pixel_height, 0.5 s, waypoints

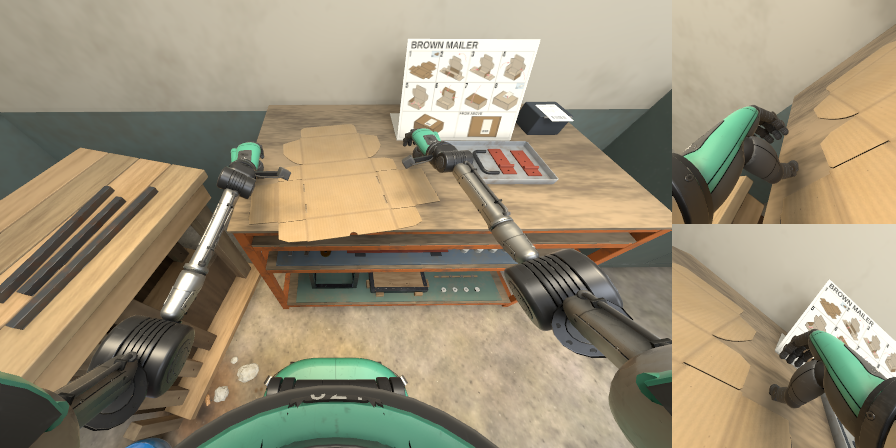R 240 458 627, -8 85 52, -13 -53 84, 45, tips 15 17 124, 21 77 125, 4 77 125, -12 78 122, -28 79 109. L -232 453 553, -9 84 53, 13 54 -83, 45, tips 15 -17 124, 21 -77 125, 4 -77 125, -12 -77 122, -28 -79 109. Base. Head 0 46. Camera 495, 0 81 59, 100 0 0

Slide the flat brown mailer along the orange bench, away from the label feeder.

R407159016500499501501t500498501i500500500m500501500l500502500 L262172019499500500501t500500500i500500500m500500500r500499500l500500500 B500500501
